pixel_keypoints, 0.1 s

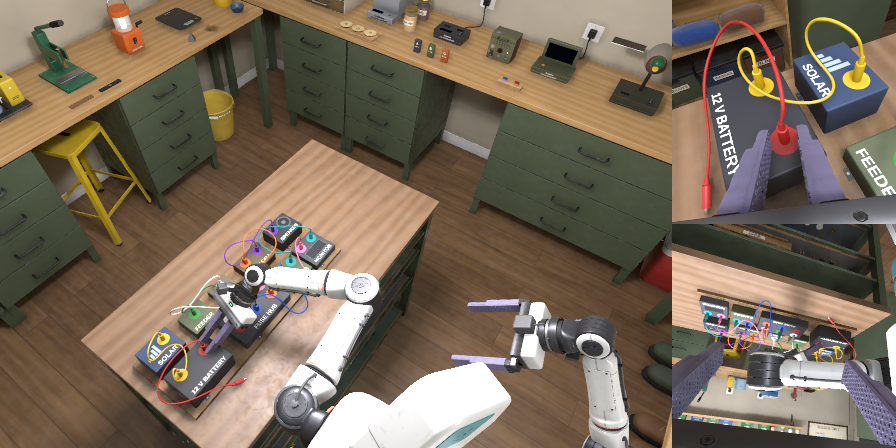R 290 241 1028, -73 13 68, -41 70 -58, 128. L -363 339 1306, -60 78 20, -63 -61 48, 28. Base. Camera 1325, 1 -63 -77

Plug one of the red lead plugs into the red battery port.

R682663500 L394630499368669498375684501 B500500500
